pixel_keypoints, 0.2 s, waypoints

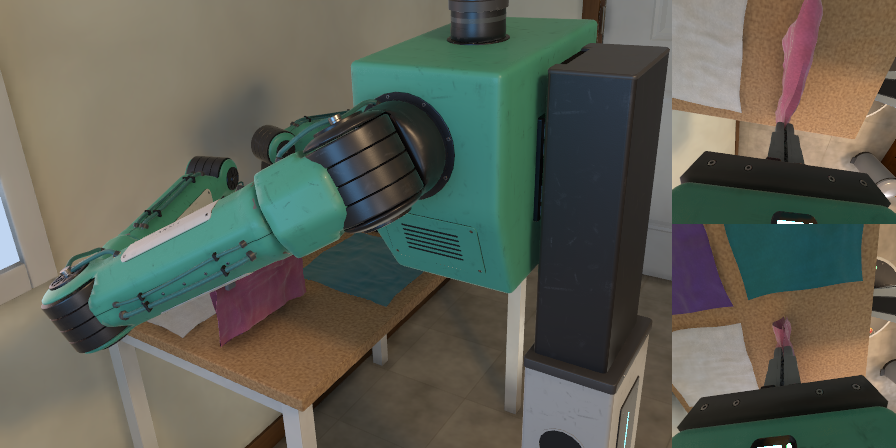R -100 40 1435, 8 90 43, 81 19 -56, 2. L -201 107 1312, 6 90 43, 81 20 -55, 2. Base. Camera 779, -8 -90 -43

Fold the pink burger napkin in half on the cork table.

R434434506436514507446518504 L372485505385575504375569506 B500500500
